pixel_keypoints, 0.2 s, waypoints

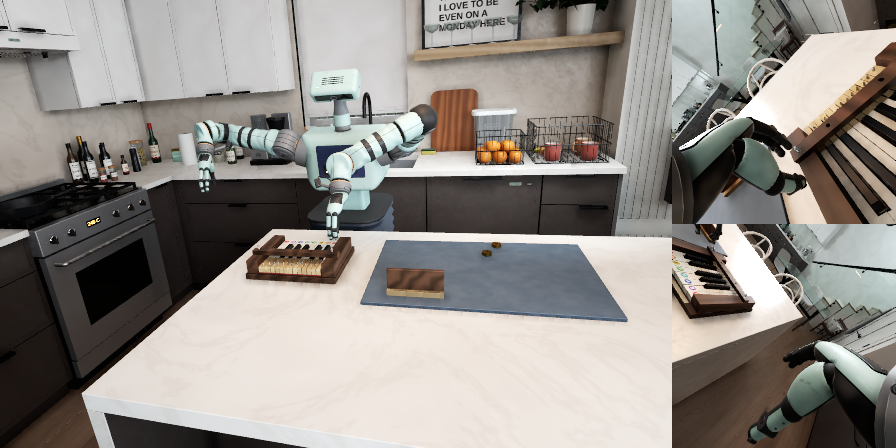R -443 -132 1501, 8 94 32, -4 33 -94, 81, tips 13 -10 103, 20 89 104, 5 90 105. L -2 26 1229, 7 94 34, 19 -34 92, 35, tips 13 -15 105, 20 -63 105, 5 -63 106. Base. Camera 1450, -8 -94 -33

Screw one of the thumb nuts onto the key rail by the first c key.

R368392500378437500369448500t500500499i500500500m500500500 L513450499517506497515514503t500500500i500500500m500500500 B500500500
